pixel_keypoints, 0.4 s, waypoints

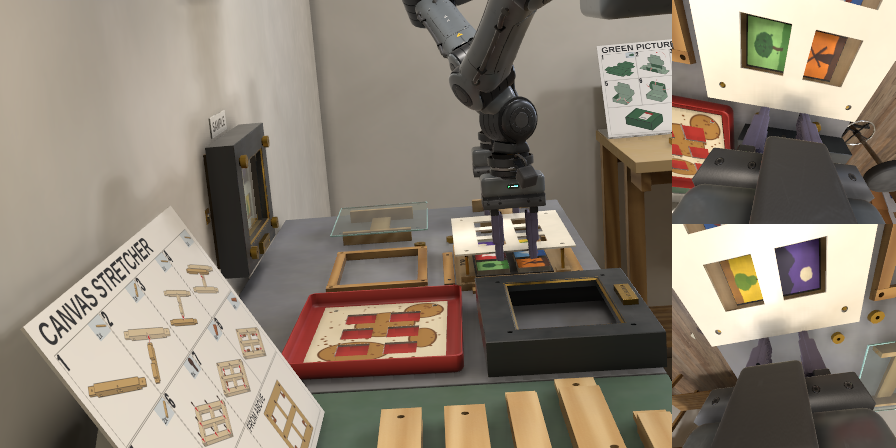R 307 -22 1827, 10 97 23, -99 7 11, 40. L 283 42 1547, 10 97 20, 99 -7 -11, 40. Base. Camera 1349, -10 -97 -22

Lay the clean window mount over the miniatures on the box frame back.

R660388498679481498649484497 L673428502695537503659541503 B500500500
